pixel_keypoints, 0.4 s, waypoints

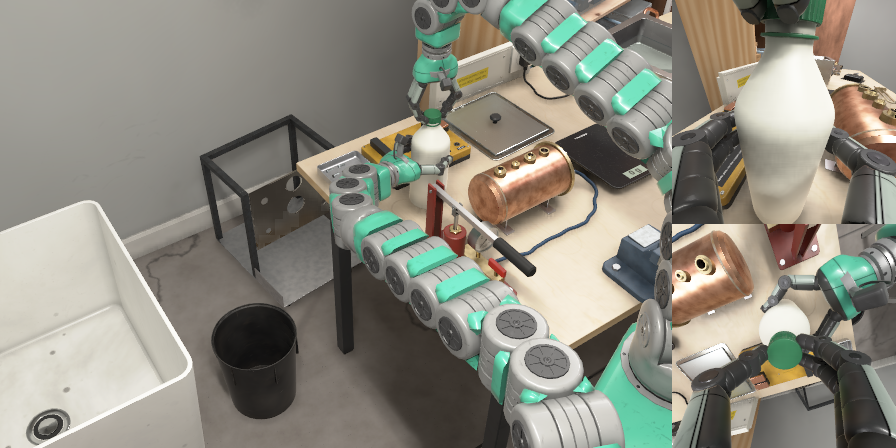R 209 -238 1628, 4 74 68, -97 19 -15, 27, tips 0 -23 145, 12 20 146, -12 21 146. L 214 -162 1698, 68 -38 63, 73 44 -53, 75, tips 0 45 145, 12 -47 146, -12 -48 146. Camera 1176, -4 -74 -68

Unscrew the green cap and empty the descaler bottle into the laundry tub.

R598260499598328503592338495t500537480i500471487m500472488 L560419501607404503579383499t500457487i500535493m500536494
